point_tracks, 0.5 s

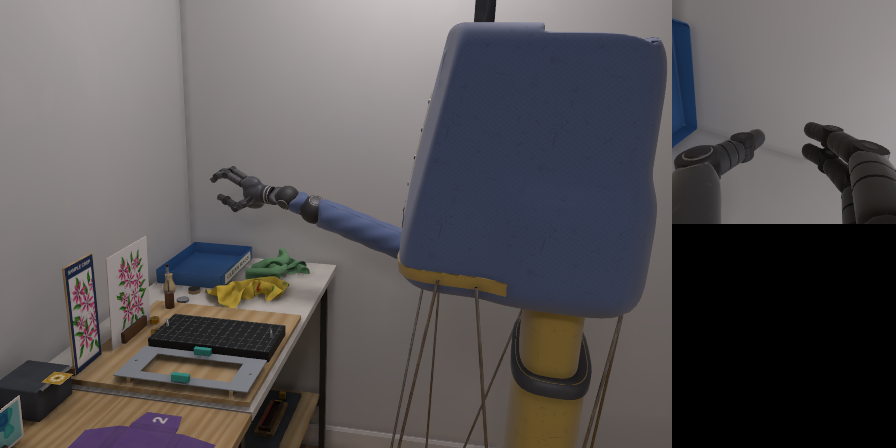R -388 -122 2016, -89 -14 43, -9 -87 -48, 49, tips 0 -36 177, 15 35 178, -15 35 178. Base. Camera 778, 2 -96 -27
0: (249.3, 191.2, 1.965)
1: (221.5, 196.0, 2.033)
2: (217.8, 177.5, 2.000)
3: (0.000, -0.036, 0.177)
4: (0.015, 0.035, 0.178)
5: (-0.015, 0.035, 0.178)
base: (0.000, 0.000, 0.000)

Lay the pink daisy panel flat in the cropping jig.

0: (232.1, 205.0, 1.957)
1: (197.9, 210.7, 1.990)
2: (193.5, 197.5, 1.934)
3: (0.000, -0.037, 0.177)
4: (0.015, 0.036, 0.178)
5: (-0.015, 0.036, 0.178)
